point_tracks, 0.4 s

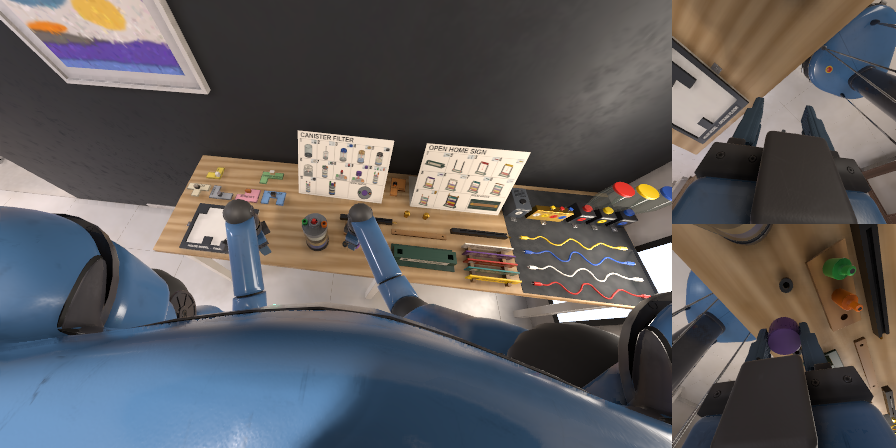R 76 73 904, 0 45 89, 48 -78 40, 43. L -261 73 803, 0 46 89, 52 76 -40, 56. Base. Camera 947, 0 -46 -89
0: (356.4, 228.2, 0.797)
1: (350.3, 247.5, 0.892)
2: (357.2, 234.8, 0.917)
10: (250.9, 228.7, 0.696)
11: (266.2, 252.0, 0.788)
12: (258.0, 235.2, 0.817)
base: (0.000, 0.000, 0.000)

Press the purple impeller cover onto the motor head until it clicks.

0: (336.6, 209.3, 0.727)
1: (332.9, 231.6, 0.822)
2: (339.6, 220.4, 0.844)
10: (250.8, 228.6, 0.696)
11: (266.2, 251.9, 0.788)
12: (258.0, 235.1, 0.818)
